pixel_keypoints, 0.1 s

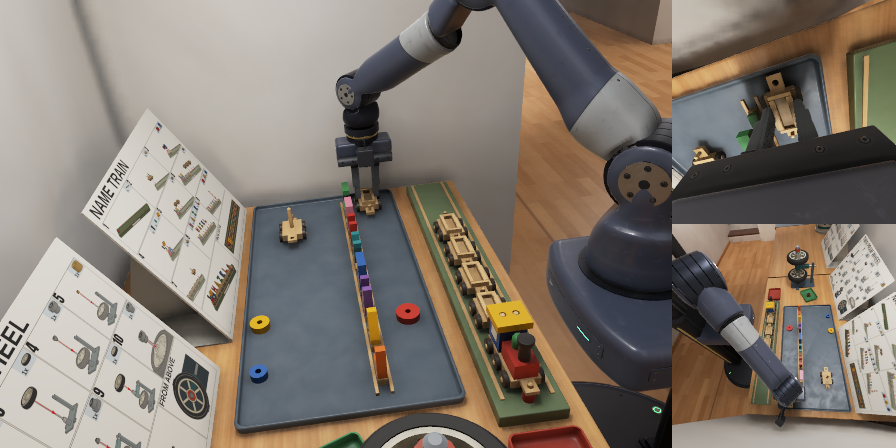R 66 -71 1174, 10 85 52, 99 -12 1, 27. Base. Camera 601, -10 -85 -52

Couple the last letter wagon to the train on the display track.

R526359491523440492539437490 B500500500
